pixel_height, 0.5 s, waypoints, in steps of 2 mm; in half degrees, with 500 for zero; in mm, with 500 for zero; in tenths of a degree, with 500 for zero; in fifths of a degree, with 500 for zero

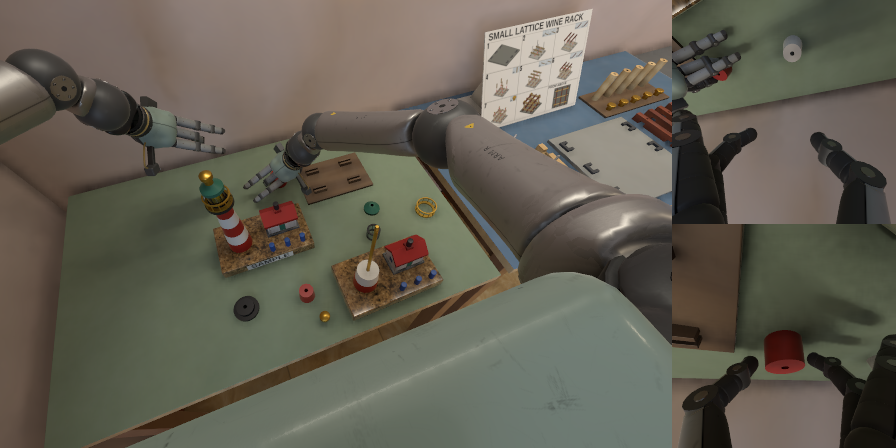R -171 698 618, -42 83 37, -70 -4 -72, 56, tips 0 -39 145, 23 102 129, 0 34 146, -23 102 130. L -360 500 548, 4 83 56, -100 3 4, 61, tips 0 40 145, 23 -98 133, 0 -39 147, -23 -95 135. Base. Head -21 57. Camera 1531, 0 84 54, 100 0 0

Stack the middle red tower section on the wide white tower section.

R278176412500501500499t500503500i500500500m500500500r500501499 L180140515500500500499t500500500i500496496m500499500r500496496 B499500500
